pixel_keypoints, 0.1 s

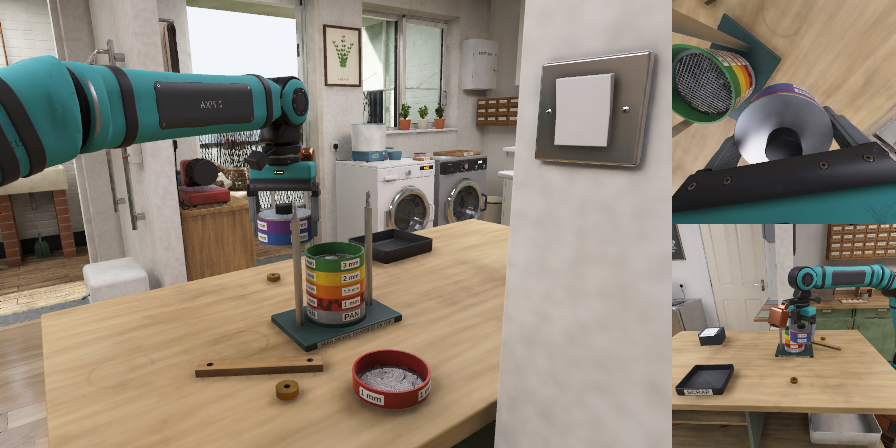R -92 9 802, 2 97 23, -99 -1 15, 100. Base. Camera 342, -2 -97 -23

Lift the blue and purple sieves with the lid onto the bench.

R420451500453547508395548494 B500500500
